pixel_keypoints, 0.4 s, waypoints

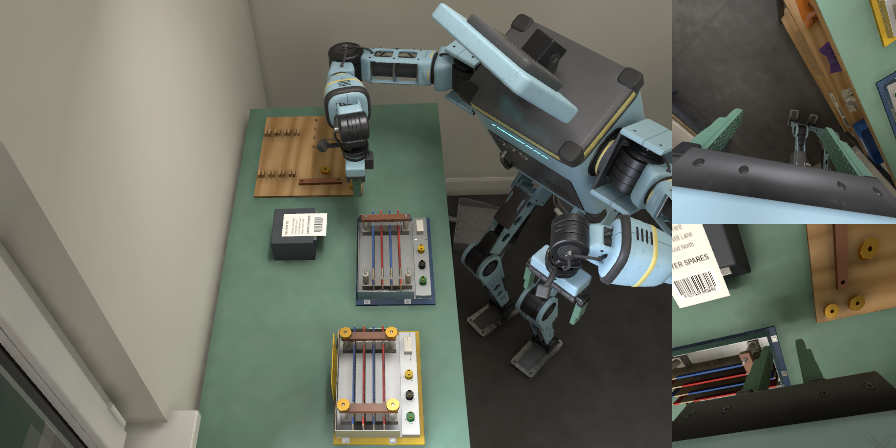R 57 -98 1833, 7 65 76, 3 -76 65, 33. L 452 160 1462, 7 64 76, -64 -55 53, 110. Base. Camera 1445, -7 -65 -76

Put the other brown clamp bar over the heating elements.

R477368561480425559481405558 L723561500 B500500500
